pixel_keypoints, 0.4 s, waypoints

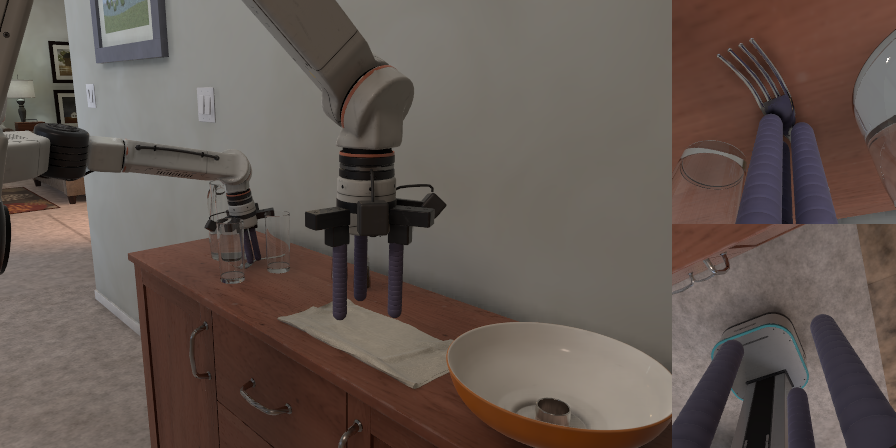R 35 97 674, 0 97 24, 91 10 -39, 59. L -221 89 1466, 15 93 34, -61 -19 77, 10. Camera 457, 0 -97 -24

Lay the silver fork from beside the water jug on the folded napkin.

R530474500 L408487500413551493417554497
